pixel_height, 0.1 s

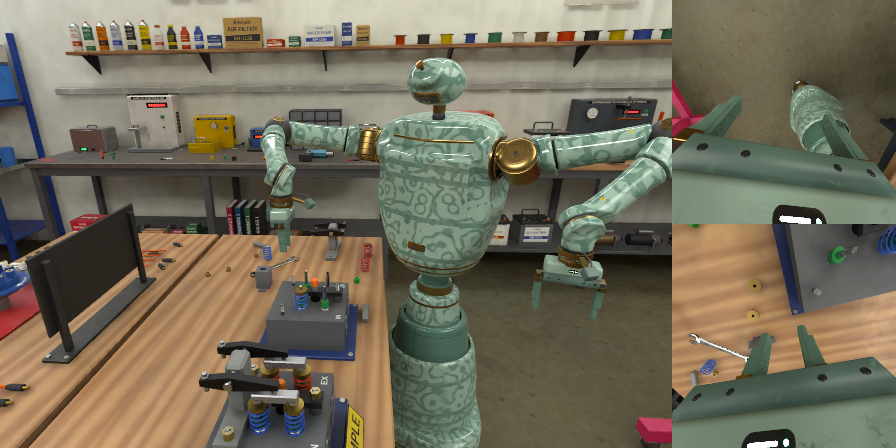R -156 469 1100, 1 100 -1, -10 -1 -100, 37. L 527 525 831, -1 100 0, -92 -1 38, 110. Base. Camera 661, 0 35 94, 100 1 0

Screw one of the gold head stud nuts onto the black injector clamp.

R276242178501501501500 L562307136 B500500500
